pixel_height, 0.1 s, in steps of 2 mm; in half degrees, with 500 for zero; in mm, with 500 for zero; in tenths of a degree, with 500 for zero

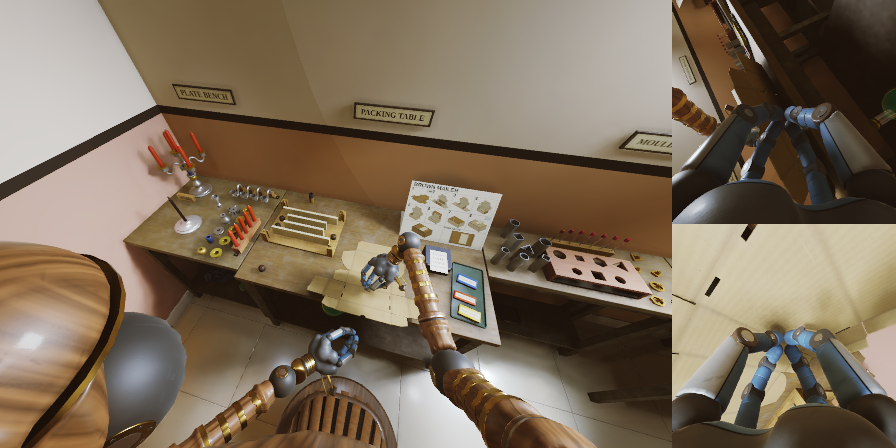R 142 922 452, -47 87 -18, -85 -37 38, 10, tips 0 -15 179, 14 0 179, 0 15 179, -15 0 179. L 57 915 239, 77 35 53, -5 86 -50, 10, tips 0 15 179, 15 0 179, 0 -15 179, -15 0 179. Base. Camera 1754, 0 75 66, 100 0 0

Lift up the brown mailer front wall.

R366287412494513498500t500500500i500500500m500500500r500500500 L350337420492494499501t500500500i500500500m500500500r500500500 B500500500
